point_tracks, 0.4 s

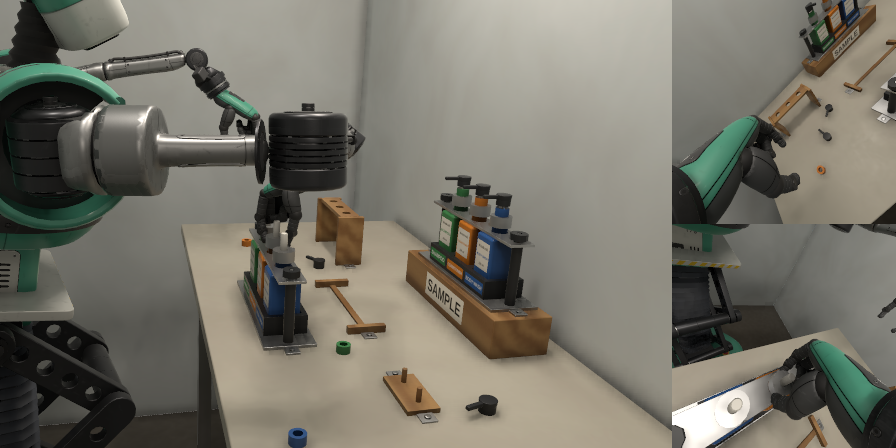R -108 25 1185, -12 98 16, -83 -19 53, 18, tips 14 24 124, 17 69 125, 6 44 66, -10 40 59, -21 40 54. L -219 -172 1525, -6 96 27, -100 -4 -9, 29, tips 16 -17 125, 15 -77 126, 6 -44 74, -10 -40 66, -21 -39 60. Base. Camera 1293, 6 -96 -27
0: (282.0, 170.4, 1.166)
1: (283.3, 238.8, 1.175)
2: (267.0, 234.7, 1.195)
3: (0.014, 0.024, 0.124)
4: (0.017, 0.069, 0.125)
5: (0.006, 0.044, 0.066)
6: (-0.010, 0.040, 0.059)
7: (-0.021, 0.040, 0.054)
10: (241.8, 96.1, 1.493)
11: (229.8, 148.1, 1.523)
12: (251.0, 149.2, 1.528)
13: (0.016, -0.017, 0.125)
14: (0.015, -0.077, 0.126)
15: (0.006, -0.044, 0.074)
16: (-0.010, -0.040, 0.066)
17: (-0.021, -0.039, 0.060)
base: (0.000, 0.000, 0.000)

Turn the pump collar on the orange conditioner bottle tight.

0: (285.5, 172.0, 1.155)
1: (276.0, 239.0, 1.174)
2: (274.9, 235.3, 1.195)
3: (0.019, 0.050, 0.116)
4: (0.019, 0.042, 0.116)
5: (0.006, 0.045, 0.063)
6: (-0.010, 0.041, 0.057)
7: (-0.022, 0.042, 0.051)
10: (241.8, 96.2, 1.494)
11: (229.8, 148.2, 1.523)
12: (251.0, 149.3, 1.528)
13: (0.015, -0.016, 0.124)
16: (-0.010, -0.040, 0.065)
17: (-0.021, -0.039, 0.059)
